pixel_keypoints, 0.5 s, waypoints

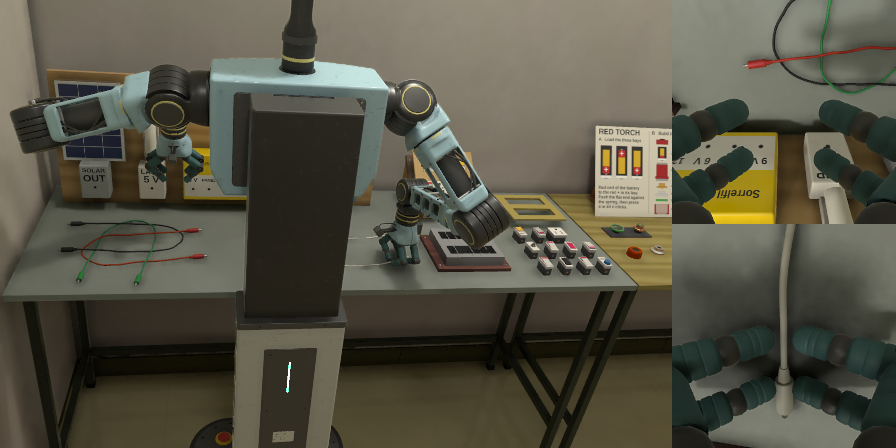R 162 110 1638, -15 87 47, -43 -48 76, 9, tips 19 -13 109, 19 13 109, -19 13 108, -19 -13 108. L -407 -114 1537, -14 77 63, -98 -1 -20, 40, tips 19 28 113, 19 -28 113, -19 -28 113, -19 28 113. Base. Camera 874, 10 -87 -49

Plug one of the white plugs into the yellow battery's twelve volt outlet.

R567503501560563503557558498t500509500i500492500m500499500r500501500 L339371501327431500354432501t500500500i500500500m500500500r500500500 B500500500
